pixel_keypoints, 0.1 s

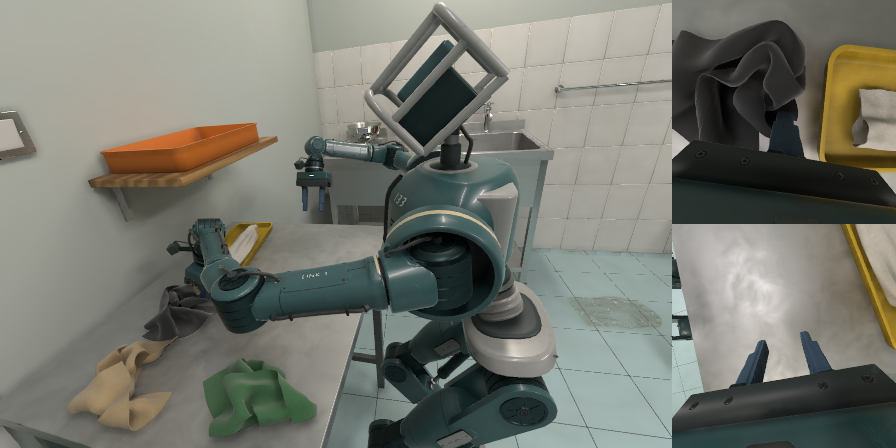R -79 -55 1067, -3 100 1, -96 -3 29, 46. L -354 190 848, -25 83 50, 27 -44 86, 0. Base. Camera 1330, -10 -90 -42

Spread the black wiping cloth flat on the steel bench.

R477422500 L374552498378601497373608496 B500500500
